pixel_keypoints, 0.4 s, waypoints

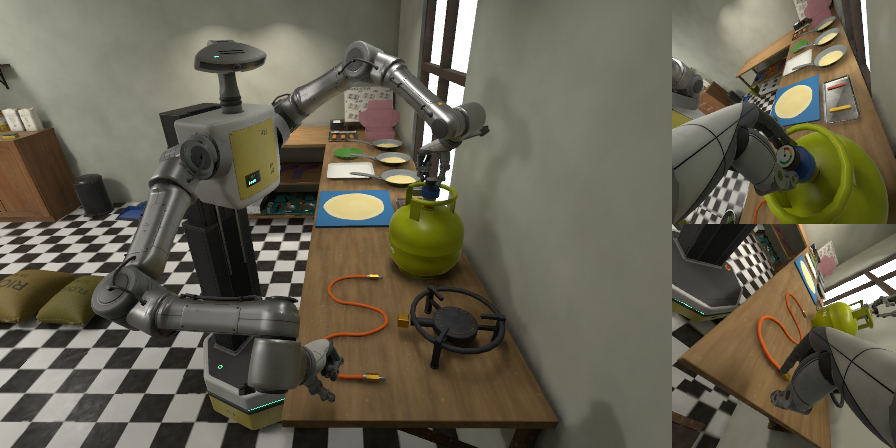R -11 340 711, 43 81 40, 11 -49 87, 17, tips 15 27 134, 16 74 136, 7 47 80, -11 44 71. L 301 -140 1058, 2 87 49, 49 41 -77, 44, tips 14 -21 134, 25 -81 136, 7 -81 135, -11 -43 71. Base. Camera 732, -3 -87 -49

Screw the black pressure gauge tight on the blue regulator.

R467681501493747504495728497t500500500i499500500m500500500r500500500 L599377500600437504588429497t501498500i500504500m500504500r500500500 B500500500
